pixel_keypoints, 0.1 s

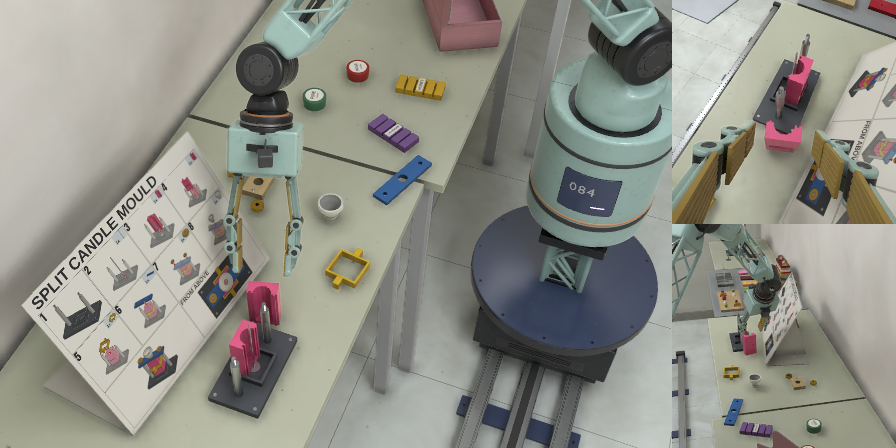R -129 62 1630, -5 95 30, -100 -7 7, 77. Base. Camera 1419, 0 -65 -76

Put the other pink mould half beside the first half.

R428469507 B500500500
